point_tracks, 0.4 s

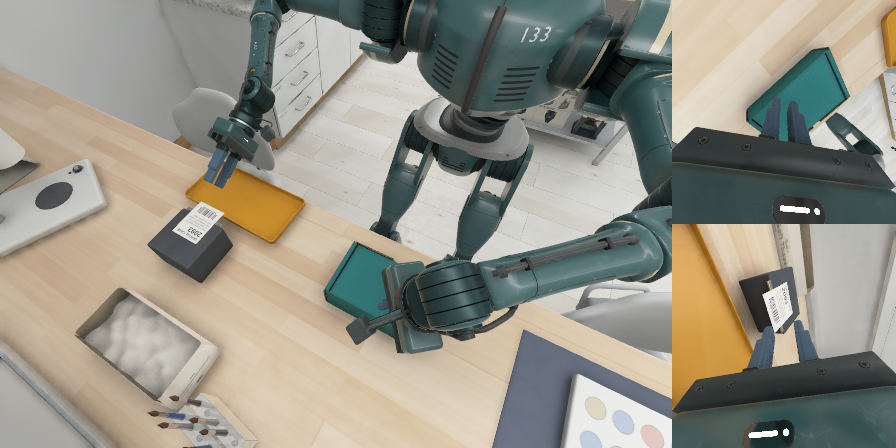R -264 -97 709, -43 90 -6, -25 -18 -95, 28. L 83 143 520, -17 34 92, -15 -94 32, 11. Base. Camera 646, -5 -55 -83
0: (239.0, 130.1, 0.716)
1: (220.9, 181.9, 0.732)
2: (207.6, 175.0, 0.686)
10: (416.5, 303.7, 0.409)
11: (384.5, 302.0, 0.525)
12: (388.4, 322.0, 0.515)
base: (0.000, 0.000, 0.000)

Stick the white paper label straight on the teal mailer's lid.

0: (239.4, 130.1, 0.715)
1: (221.2, 182.0, 0.731)
2: (207.9, 175.1, 0.685)
10: (405.4, 284.7, 0.420)
11: (383.4, 292.1, 0.535)
12: (382.1, 309.5, 0.524)
